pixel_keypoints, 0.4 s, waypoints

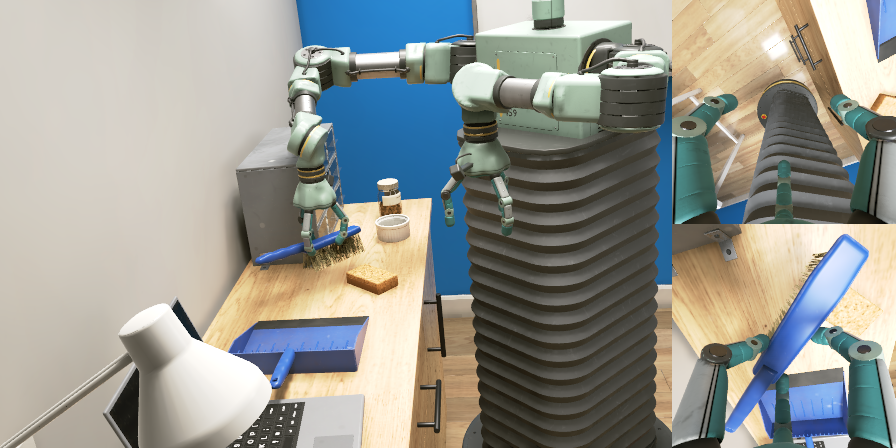R -37 40 1707, 10 92 37, 63 23 -74, 59, tips 0 -27 147, 37 20 147, -38 19 146. L 276 -12 1388, 13 93 35, -98 7 19, 114, tips 0 65 146, 57 -32 147, -57 -32 147. Camera 1542, -13 -93 -35

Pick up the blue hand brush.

R479437493476507490495517497t500515494i495488498m505488498 L644395500609492500686485500t500500500i500500500m500500500
